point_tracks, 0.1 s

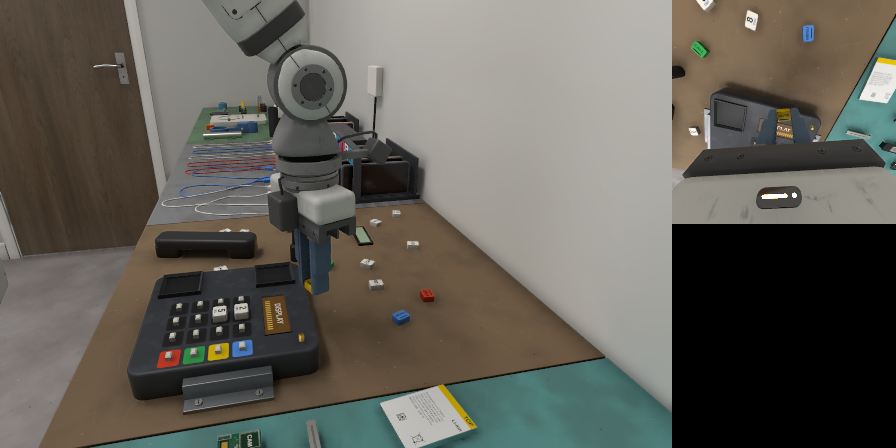R -27 65 509, 1 92 40, 55 33 -77, 19. Base. Camera 339, 0 -92 -40
0: (308.7, 181.6, 0.461)
1: (304.7, 270.0, 0.524)
2: (321.2, 284.0, 0.494)
base: (0.000, 0.000, 0.000)

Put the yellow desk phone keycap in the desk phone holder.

0: (258.9, 193.1, 0.424)
1: (263.0, 287.3, 0.486)
2: (271.8, 302.4, 0.458)
